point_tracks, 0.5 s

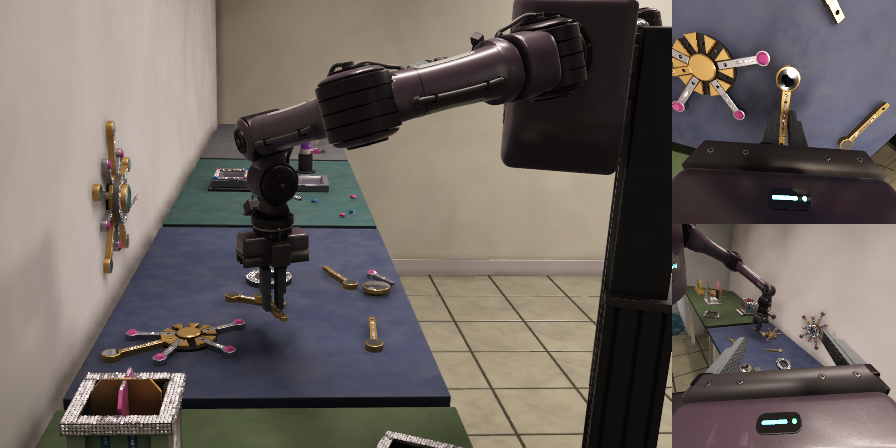R 210 -313 1678, -66 25 -71, -70 -55 45, 110. L -106 131 1273, -2 96 27, 92 -9 38, 10. Base. Camera 539, 3 -96 -27
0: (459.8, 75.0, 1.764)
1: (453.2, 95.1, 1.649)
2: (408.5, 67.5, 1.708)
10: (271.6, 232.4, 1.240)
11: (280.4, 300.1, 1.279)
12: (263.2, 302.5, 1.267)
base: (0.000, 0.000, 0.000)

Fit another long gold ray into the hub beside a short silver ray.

0: (459.9, 75.1, 1.764)
1: (453.3, 95.2, 1.649)
2: (408.5, 67.7, 1.708)
10: (238.4, 225.0, 1.275)
11: (245.1, 292.3, 1.308)
12: (233.2, 292.2, 1.308)
